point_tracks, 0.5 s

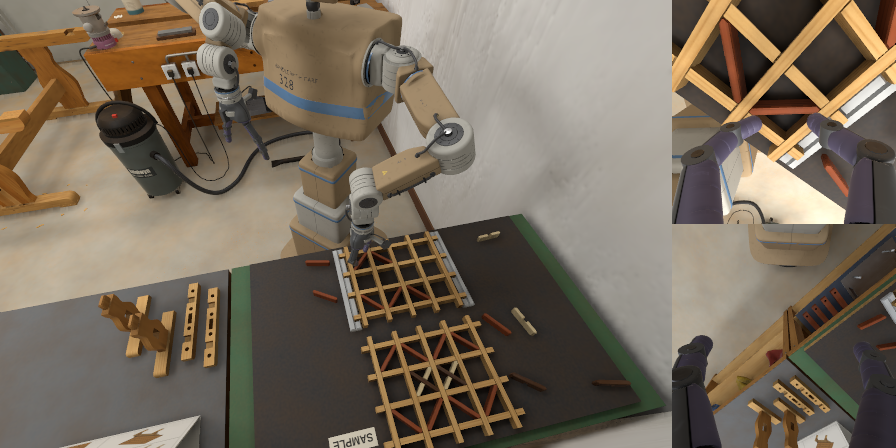R -256 -222 869, 4 61 79, 83 42 -36, 126, tips 0 -74 146, 0 74 147. L 77 97 939, 3 61 79, -55 68 -49, 41, tips 0 29 146, 0 -28 147. Base. Camera 881, -4 -61 -79
0: (232.7, 107.4, 0.774)
1: (227.6, 137.4, 0.896)
2: (264.5, 154.2, 0.843)
3: (0.000, -0.074, 0.146)
4: (0.000, 0.074, 0.147)
10: (361.1, 231.8, 0.844)
11: (354.7, 261.7, 0.924)
12: (364.8, 247.4, 0.954)
13: (0.000, 0.029, 0.146)
14: (0.000, -0.028, 0.147)
base: (0.000, 0.000, 0.000)

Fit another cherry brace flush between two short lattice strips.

0: (232.7, 107.5, 0.774)
1: (227.5, 137.4, 0.896)
2: (264.4, 154.3, 0.843)
10: (333.6, 231.8, 0.845)
11: (333.5, 260.5, 0.927)
12: (337.1, 248.8, 0.952)
13: (0.000, 0.019, 0.145)
14: (0.000, -0.016, 0.145)
